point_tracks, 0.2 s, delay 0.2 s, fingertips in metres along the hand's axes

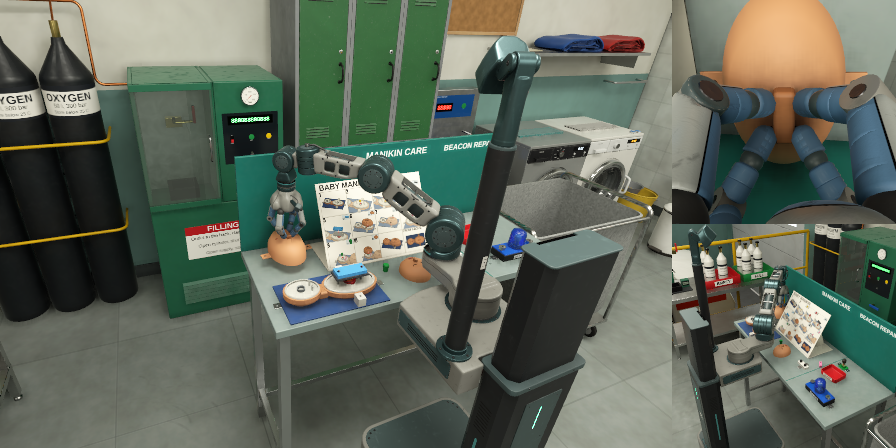R -169 25 1448, -5 88 47, -95 -18 24, 25, tips 0 -22 156, 22 0 156, 0 22 157, -22 0 156. Base. Camera 836, 5 -88 -47
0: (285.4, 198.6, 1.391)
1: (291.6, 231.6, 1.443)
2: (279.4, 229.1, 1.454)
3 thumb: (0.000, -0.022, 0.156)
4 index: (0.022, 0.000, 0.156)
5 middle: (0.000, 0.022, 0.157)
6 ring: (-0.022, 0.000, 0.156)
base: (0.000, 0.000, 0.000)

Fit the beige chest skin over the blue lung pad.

0: (294.4, 191.2, 1.284)
1: (299.0, 225.6, 1.344)
2: (289.6, 226.2, 1.337)
3 thumb: (0.000, -0.009, 0.150)
4 index: (0.002, 0.000, 0.145)
5 middle: (0.000, 0.001, 0.145)
6 ring: (-0.003, 0.000, 0.146)
